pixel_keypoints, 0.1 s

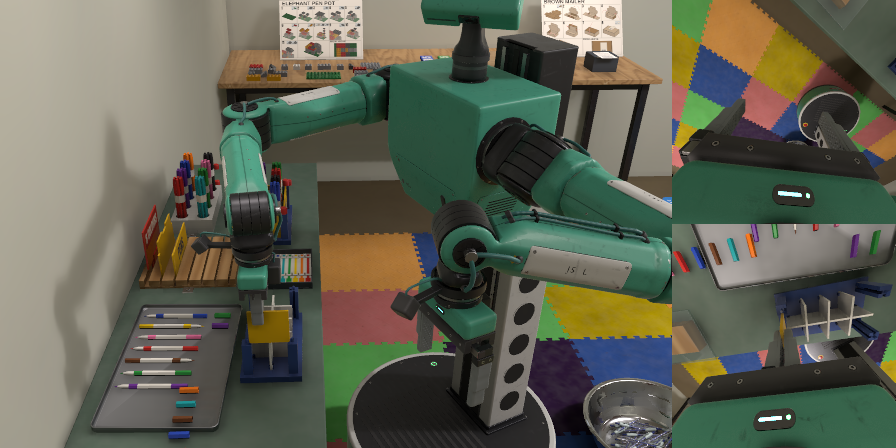R -140 166 1170, 1 88 48, -4 -48 88, 3. L 155 197 893, 0 88 48, -44 -43 79, 110. Base. Camera 850, 0 -88 -48

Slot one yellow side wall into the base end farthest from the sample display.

R418570511422657513423648508 L619605500585672500640758500 B500500500
